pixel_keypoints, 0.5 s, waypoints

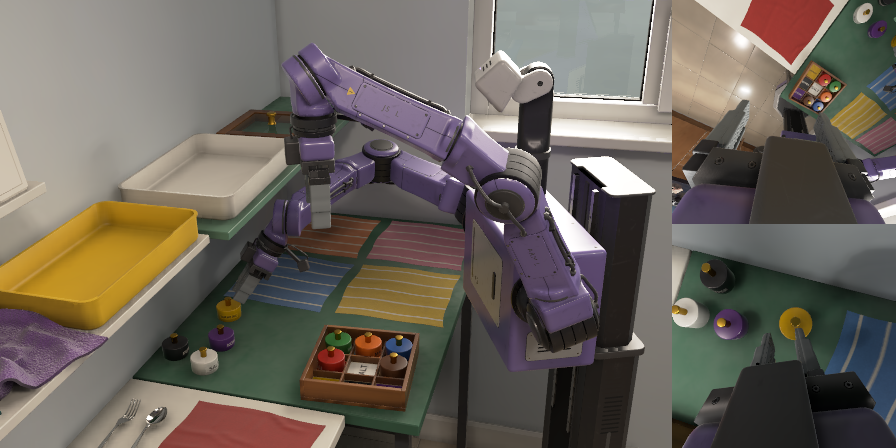R -216 155 1765, -53 81 26, -16 -40 90, 32. L -28 -26 1225, 3 91 41, -11 -41 91, 94. Base. Camera 1709, -3 -91 -41

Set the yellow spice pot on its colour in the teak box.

R417546513390616514390599514 L478364500 B500500500
